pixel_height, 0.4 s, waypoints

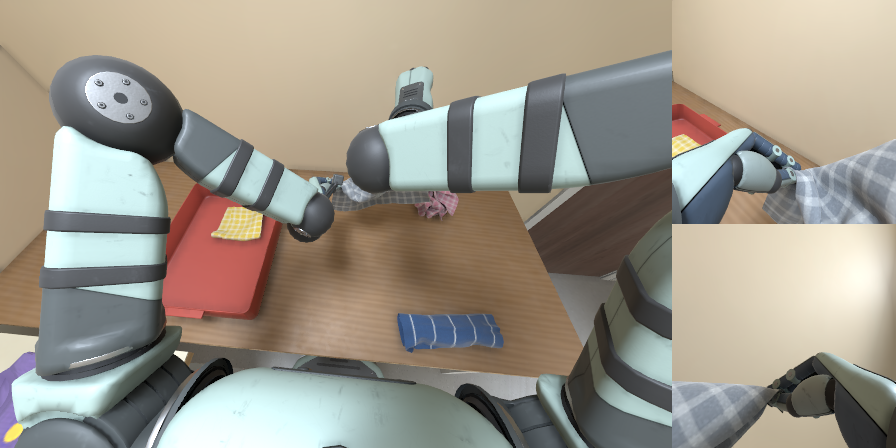R 150 211 425, 50 52 69, -14 -74 66, 0, tips 13 35 105, 22 40 105, 6 39 104, -8 36 47. L 4 415 410, 68 46 57, 68 -10 -73, 0, tips 12 -35 105, 20 -40 105, 6 -41 107, -9 -36 47. Base. Head 5 55. Camera 638, 0 82 57, 100 0 0

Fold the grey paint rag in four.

R416100427500500500500t501523490i493490495m498493496r500500501 L336184223500500500525t500520500i501477501m500480499r500501506 B500500500
